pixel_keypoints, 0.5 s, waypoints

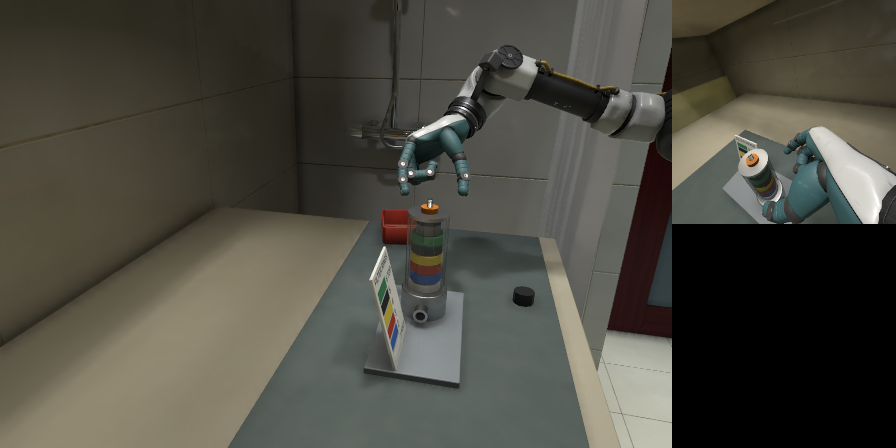R 147 -55 741, 0 90 -44, -100 0 0, 48, tips 15 3 124, 15 90 126, 6 43 73, -10 40 63, -21 39 58. Base. Camera 410, -1 -93 -37

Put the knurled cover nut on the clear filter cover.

R654411447676524535640530511t500500500i500500500m500500501r500500503l500500501 B500500500
